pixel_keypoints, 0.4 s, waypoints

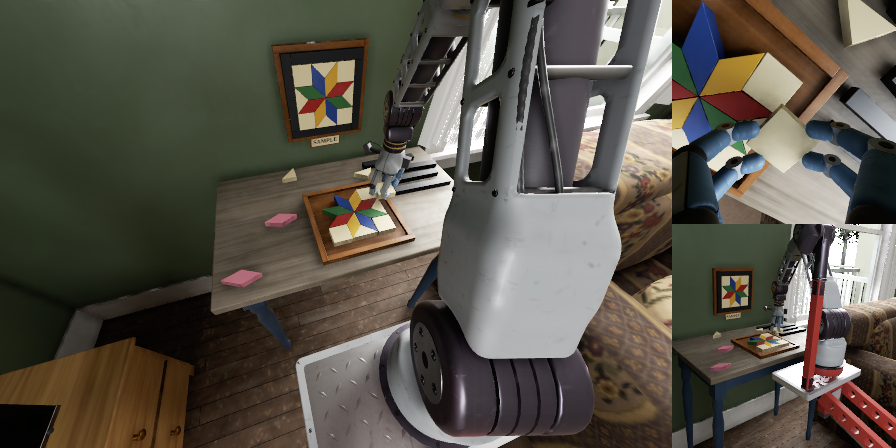R 156 -110 717, 0 64 77, 56 -64 53, 45, tips 19 -32 132, 18 29 130, -18 26 130, -18 -29 131. Camera 541, 0 -64 -76

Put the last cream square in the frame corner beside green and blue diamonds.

R505404488501460493508446485t500514494i500479490m500481490r500523489
